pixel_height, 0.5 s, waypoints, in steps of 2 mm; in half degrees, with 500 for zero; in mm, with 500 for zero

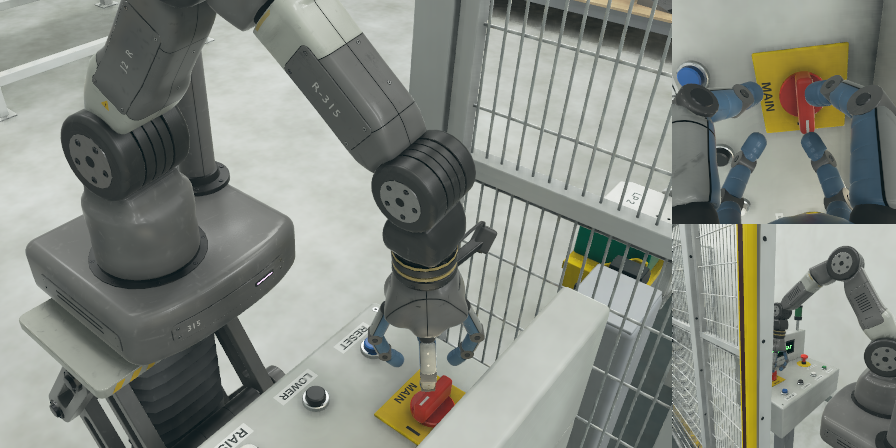R 92 539 497, 9 99 7, -4 8 -100, 43, tips 0 -28 123, 28 0 123, 0 28 123, -29 0 123. Camera 1568, 0 60 80, 100 0 0

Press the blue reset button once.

R383320511519526472499t500499499i500500499m500500499r499500499
